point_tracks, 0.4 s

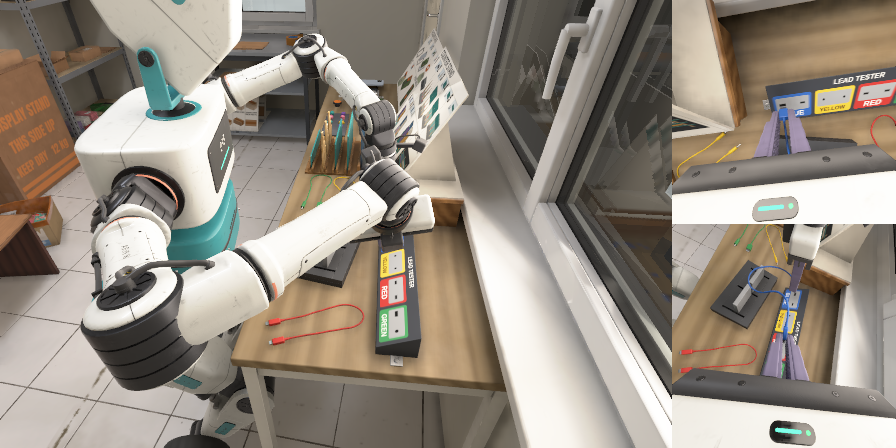R 99 36 732, 13 30 94, 98 -15 -9, 7. L 128 -13 958, 16 80 58, -10 60 -79, 16. Base. Camera 657, 0 -79 -61
0: (387.6, 222.9, 0.619)
1: (380.9, 243.6, 0.733)
2: (395.3, 241.5, 0.731)
10: (382.9, 175.2, 0.888)
11: (387.6, 222.3, 0.944)
12: (387.5, 213.6, 0.972)
base: (0.000, 0.000, 0.000)

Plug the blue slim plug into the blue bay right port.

0: (387.8, 222.6, 0.619)
1: (382.7, 243.2, 0.733)
2: (393.4, 241.7, 0.731)
10: (383.0, 176.1, 0.890)
11: (387.6, 221.1, 0.952)
12: (387.6, 216.3, 0.967)
